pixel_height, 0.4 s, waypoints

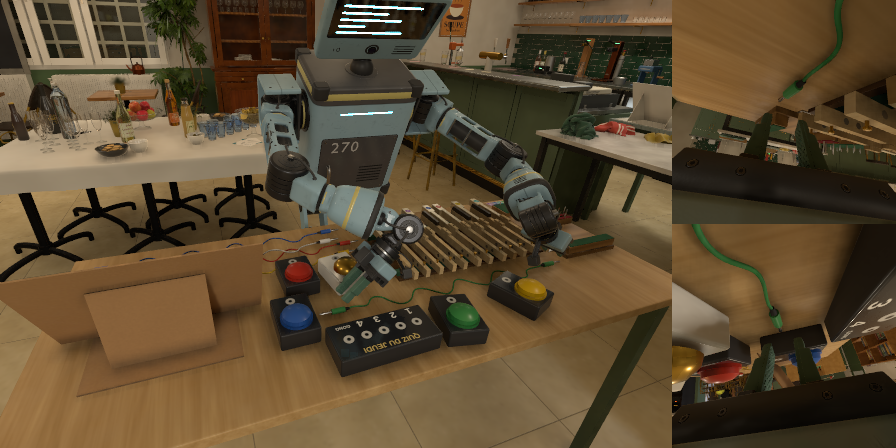R 31 543 687, -67 68 -29, 37 -2 -93, 26. L 632 540 897, 61 67 43, -58 1 81, 31. Base. Camera 602, 1 47 89, 100 -2 0

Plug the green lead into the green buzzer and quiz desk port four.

R340307013503504502500 L546262013503498501500 B500500500
